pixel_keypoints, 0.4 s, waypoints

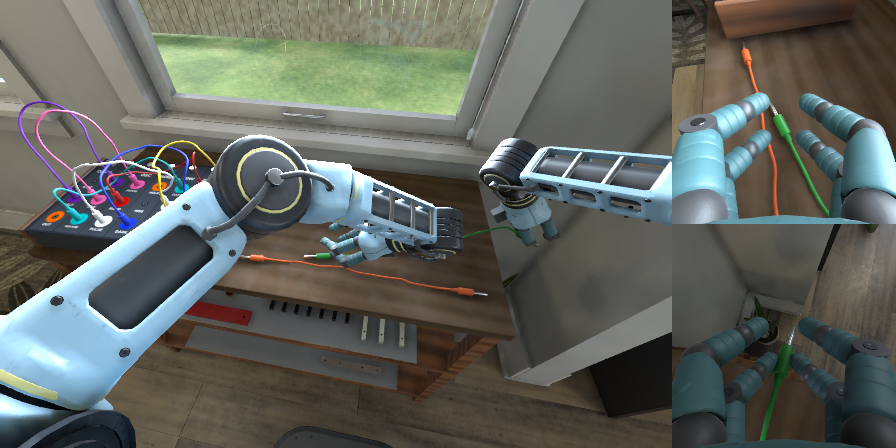R 416 15 584, 61 49 62, 8 74 -66, 23, tips 19 -20 131, 19 19 131, -19 12 133, -19 -13 134. L -2 35 585, -78 10 62, 40 -68 61, 23, tips 18 20 131, 19 -20 131, -19 -19 131, -19 19 131. Base. Camera 538, 0 -67 -75

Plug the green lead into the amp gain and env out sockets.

R683463501688498500700521500i500500500m500480490r500518493 L531538597489525575480549571t500501500i500499500m500499500r500501500 B500500500
